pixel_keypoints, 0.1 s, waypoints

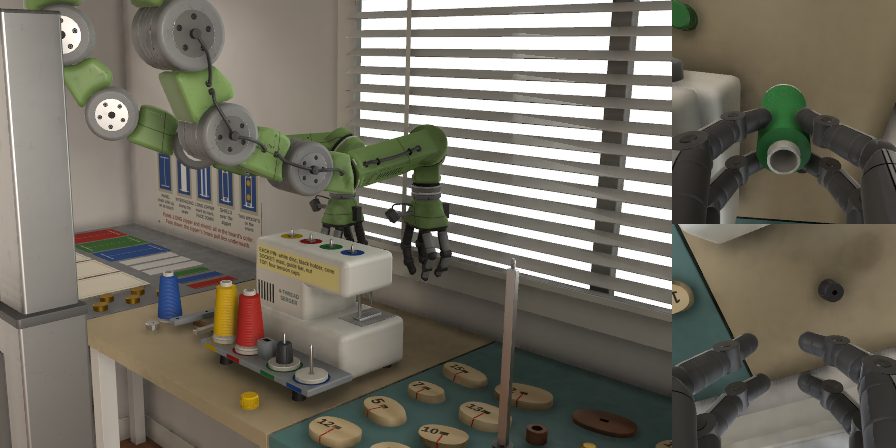R 184 93 1629, 2 97 24, -44 -20 87, 30, tips 19 -27 146, 18 19 146, -18 19 146, -18 -19 146. L 14 88 1730, 0 98 22, 67 -16 73, 17, tips 19 16 146, 18 -17 146, -18 -18 146, -18 18 146. Base. Camera 606, 1 -98 -22

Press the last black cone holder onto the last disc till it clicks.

R572498522577584524566576520t500502500i500501500m500501500r500499500 L492467516495545513489548518t500485494i500522490m500524490r500478491 B501500500
